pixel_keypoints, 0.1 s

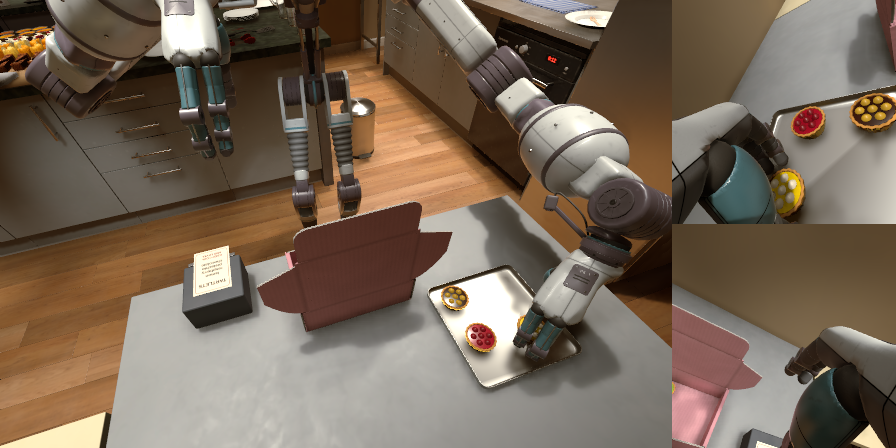R -166 -157 469, 5 69 72, 13 71 -69, 119, tips 21 -14 152, 30 130 154, 6 130 155. L 374 189 594, 7 69 72, 65 -58 49, 72, tips 21 -12 153, 30 -104 155, 6 -104 154. Base. Camera 610, -6 -69 -72

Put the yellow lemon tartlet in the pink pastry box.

L724596499704624497688673502t500494500i500503500m500503500
